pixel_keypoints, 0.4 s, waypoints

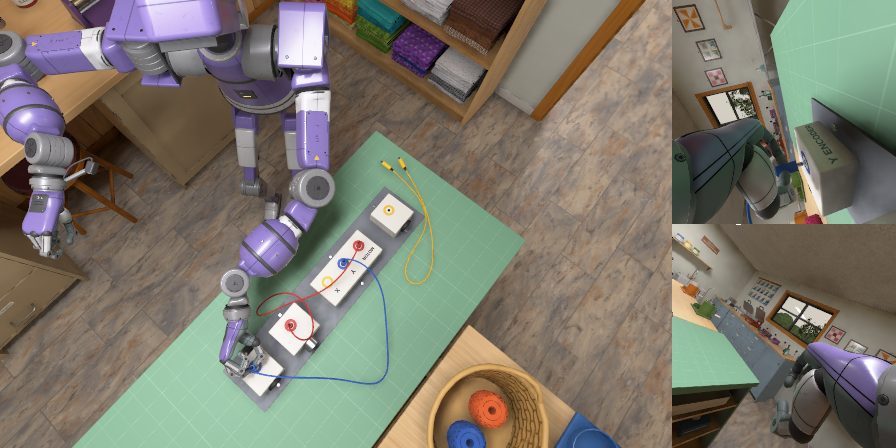R -611 59 871, -2 77 64, -5 63 -77, 10, tips 18 29 107, 17 65 108, 7 43 74, -10 40 66. L -193 353 922, 63 76 15, 72 -64 26, 2, tips 19 -34 106, 20 -57 108, 7 -45 63, -10 -43 56. Base. Camera 1066, -1 -32 -95

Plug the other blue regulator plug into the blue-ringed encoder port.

Rt500499500i500500500m500500500r500500499 L387665506421715505417721507t501491496i501509495m500500500r500500500 B500500500
